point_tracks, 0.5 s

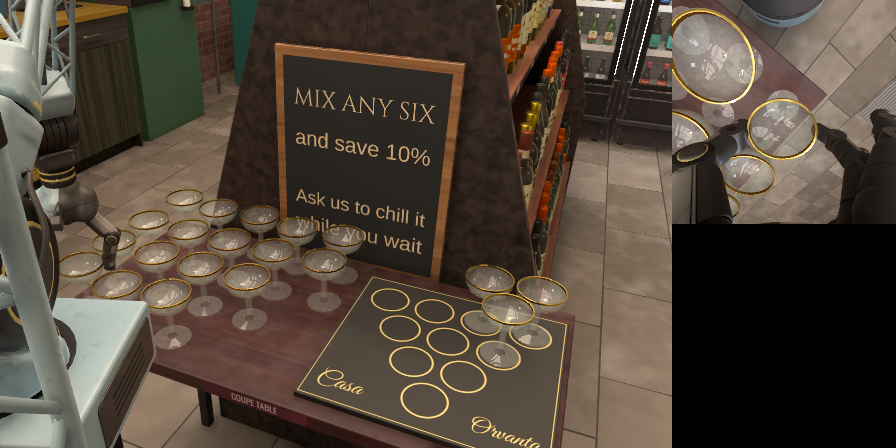R -505 77 1144, -2 88 48, -98 8 -18, 80, tips 0 -55 176, 30 114 165, 0 48 178, -30 111 168. Base. Camera 721, 2 -88 -48
0: (65.0, 207.8, 1.086)
1: (104.5, 259.7, 1.153)
2: (50.4, 264.6, 1.135)
3: (0.000, -0.055, 0.176)
4: (0.030, 0.114, 0.165)
5: (0.000, 0.048, 0.178)
6: (-0.030, 0.111, 0.168)
base: (0.000, 0.000, 0.000)

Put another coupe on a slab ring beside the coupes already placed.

0: (54.9, 157.6, 1.036)
1: (92.6, 215.2, 1.101)
2: (44.6, 218.9, 1.086)
3: (0.000, -0.045, 0.175)
4: (0.030, 0.100, 0.173)
5: (0.000, 0.031, 0.175)
6: (-0.030, 0.103, 0.173)
